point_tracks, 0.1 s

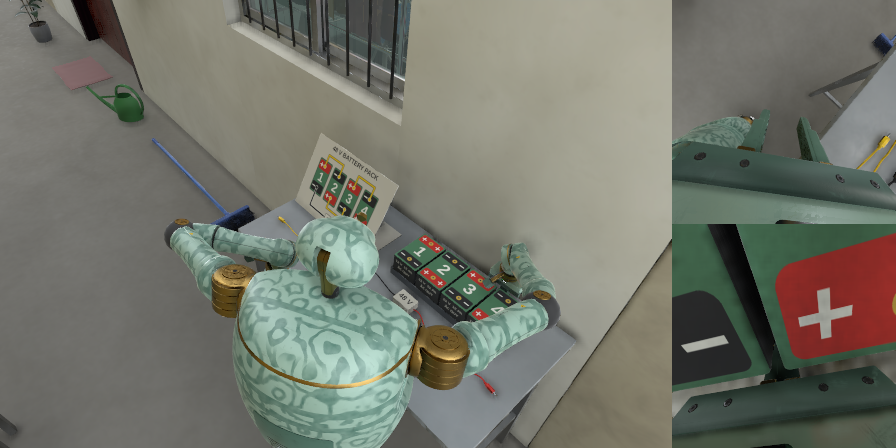R 545 235 1517, 9 67 74, -62 -54 57, 0. L -222 194 1458, -36 54 76, 36 -67 65, 39. Base. Camera 1265, -3 -71 -70
0: (508.9, 273.3, 1.429)
1: (504.7, 296.9, 1.511)
2: (499.7, 293.1, 1.523)
10: (274.5, 267.0, 1.367)
11: (268.6, 277.9, 1.477)
12: (259.9, 292.1, 1.438)
base: (0.000, 0.000, 0.000)

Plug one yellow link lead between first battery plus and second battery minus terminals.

0: (508.5, 274.0, 1.431)
1: (504.4, 297.5, 1.514)
2: (499.4, 293.6, 1.525)
10: (274.5, 267.1, 1.367)
11: (268.6, 278.0, 1.477)
12: (259.9, 292.2, 1.438)
